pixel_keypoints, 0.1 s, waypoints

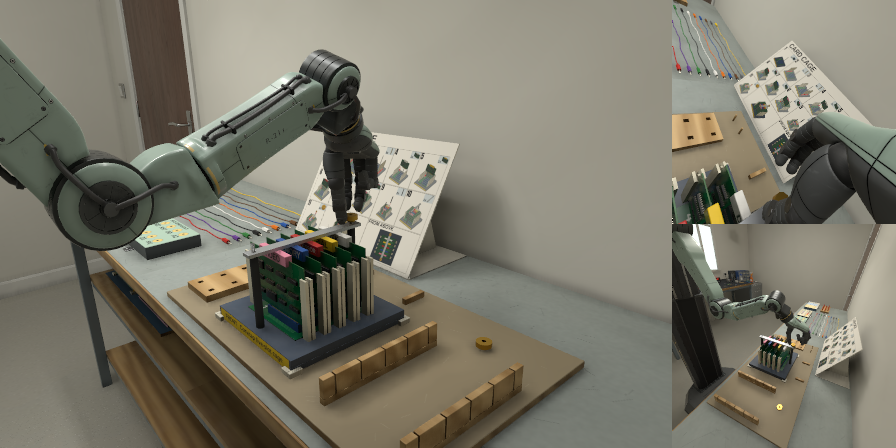R 21 -31 903, 5 93 35, 30 -35 89, 48, tips 19 20 149, 30 87 150, 8 87 150, -14 48 79. Base. Camera 447, -4 -95 -32

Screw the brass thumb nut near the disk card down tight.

R511371520510475526518461512t501514499i500500500m500500500r500500500 B499500500
